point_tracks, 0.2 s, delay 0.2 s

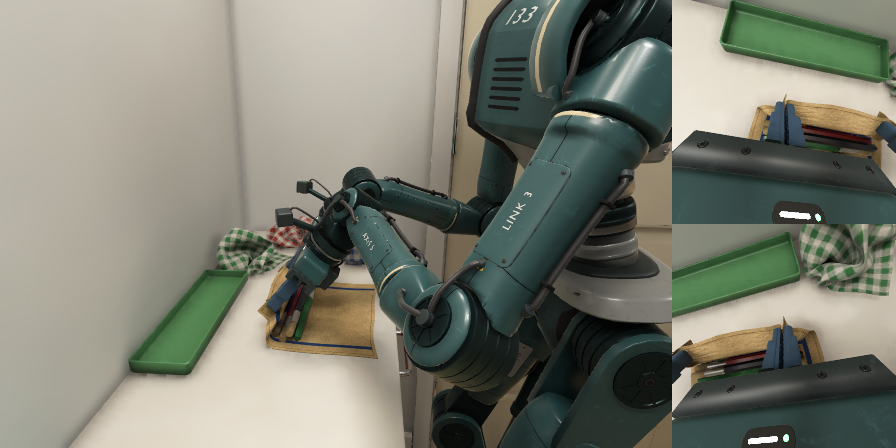R -84 79 903, -63 71 33, 12 -32 94, 2. L -100 129 755, -64 70 31, 12 -31 94, 2. Base. Camera 1208, 0 -95 -32
0: (330.6, 220.3, 0.864)
1: (291.8, 265.0, 0.892)
2: (294.2, 260.5, 0.913)
10: (320.6, 250.9, 0.718)
11: (277.1, 297.0, 0.765)
12: (273.8, 303.3, 0.744)
base: (0.000, 0.000, 0.000)

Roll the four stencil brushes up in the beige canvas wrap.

0: (350.8, 231.9, 0.868)
1: (304.7, 269.3, 0.895)
2: (306.5, 265.1, 0.914)
10: (344.8, 264.8, 0.719)
11: (291.7, 302.7, 0.764)
12: (288.9, 308.8, 0.743)
